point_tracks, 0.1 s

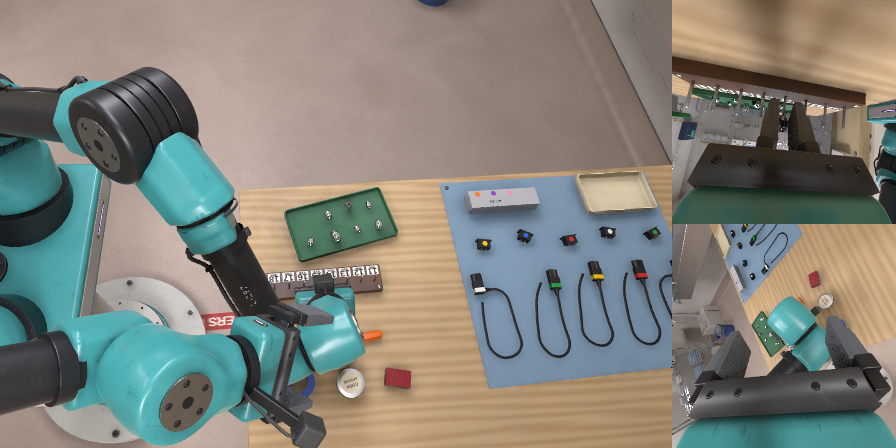R -36 157 575, 61 10 78, -24 97 7, 94. L -29 116 884, -13 -25 96, -99 7 -12, 15. Camera 891, 9 -44 -89
0: (223.3, 370.9, 0.481)
1: (315.5, 310.3, 0.571)
2: (292.9, 402.0, 0.579)
10: (326.8, 315.2, 0.769)
11: (309.4, 287.8, 0.882)
12: (328.4, 286.1, 0.886)

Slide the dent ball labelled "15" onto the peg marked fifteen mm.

10: (326.7, 313.9, 0.770)
11: (309.6, 288.4, 0.884)
12: (328.0, 286.8, 0.888)
